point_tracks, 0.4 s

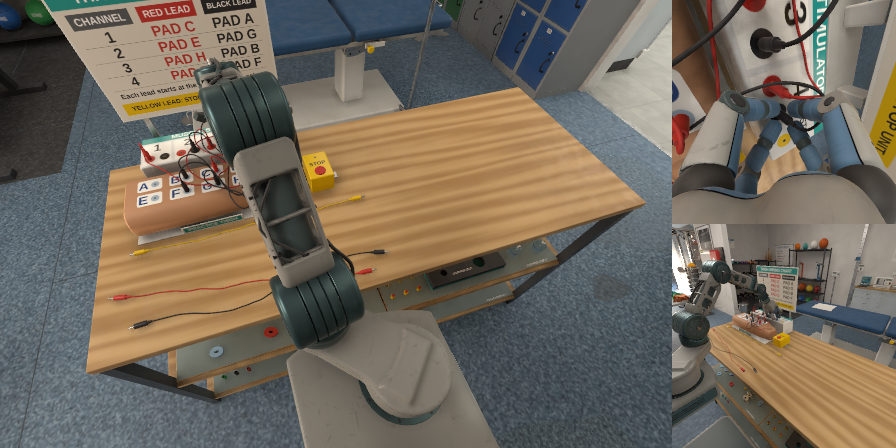R -236 -256 878, -7 5 100, 62 -78 8, 20, tips 0 -19 156, 19 0 156, 0 20 156, -17 0 155. Base. Head -18 56. Camera 1526, 0 -56 -83
0: (241.5, 115.1, 0.758)
1: (246.5, 137.2, 0.876)
2: (255.7, 126.4, 0.879)
3: (0.000, -0.019, 0.156)
4: (0.019, 0.000, 0.156)
5: (0.000, 0.020, 0.156)
6: (-0.017, 0.000, 0.155)
base: (0.000, 0.000, 0.000)
head: (-0.316, 0.975)

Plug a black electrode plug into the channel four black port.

0: (241.6, 115.4, 0.758)
1: (245.0, 139.3, 0.875)
2: (257.3, 124.8, 0.880)
3: (0.000, -0.027, 0.158)
4: (0.029, 0.000, 0.157)
5: (0.000, 0.025, 0.157)
6: (-0.026, 0.000, 0.157)
head: (-0.314, 0.974)
